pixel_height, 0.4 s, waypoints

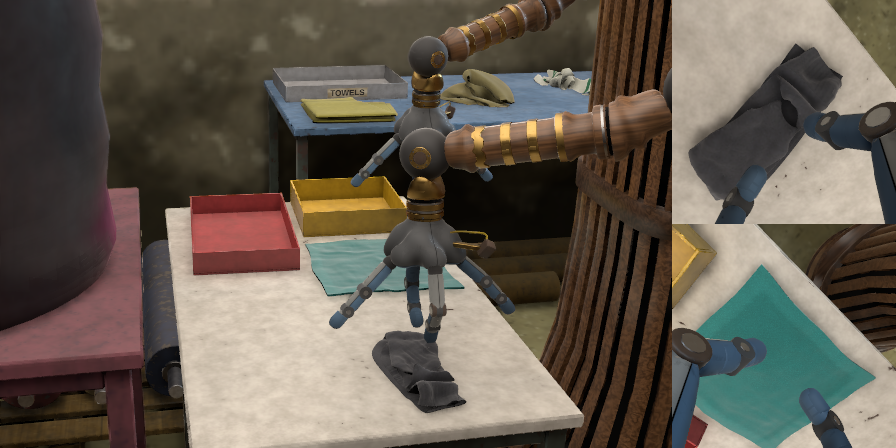R 196 646 1965, 0 100 0, 17 0 -98, 49, tips 0 -35 179, 146 0 157, 0 34 178, -146 0 157. L 153 700 1406, 2 99 -12, 20 -12 -97, 54, tips 0 37 179, 146 0 157, 0 -37 179, -146 0 158. Base. Camera 808, 0 35 94, 100 -1 0

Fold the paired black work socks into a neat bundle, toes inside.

R421185161500500500501t500500500i501500500m500500500r500500500 L408319060507505502499t500500500i500500500m500500500r500500500 B500500500
